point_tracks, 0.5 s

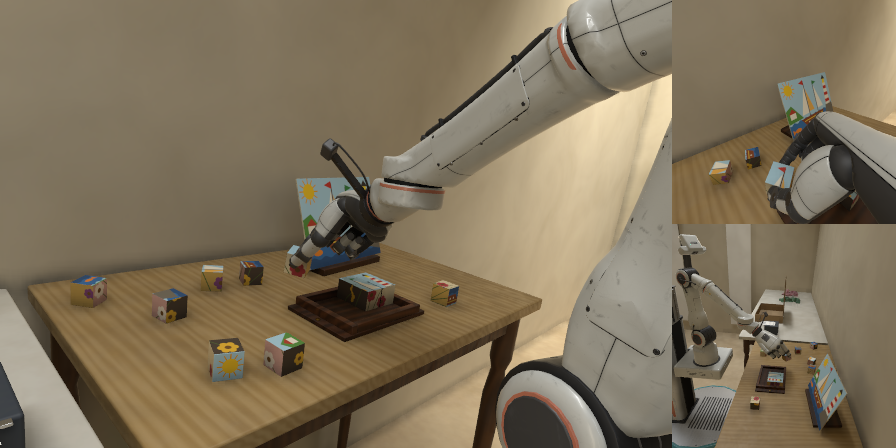R -60 52 838, -68 64 36, 19 -31 93, 18, tips 21 40 176, 22 95 178, 9 64 89, -15 61 80, -31 60 72. Base. Camera 349, 11 -97 -21
0: (347.4, 208.6, 0.795)
1: (298.9, 255.8, 0.820)
2: (304.3, 248.0, 0.856)
3: (0.021, 0.040, 0.176)
4: (0.022, 0.095, 0.178)
5: (0.009, 0.064, 0.089)
6: (-0.015, 0.061, 0.080)
7: (-0.031, 0.060, 0.072)
base: (0.000, 0.000, 0.000)

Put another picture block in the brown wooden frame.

0: (363.0, 207.3, 0.830)
1: (318.2, 256.5, 0.840)
2: (317.4, 251.8, 0.862)
3: (0.023, 0.060, 0.171)
4: (0.025, 0.074, 0.172)
6: (-0.015, 0.062, 0.079)
7: (-0.031, 0.060, 0.073)
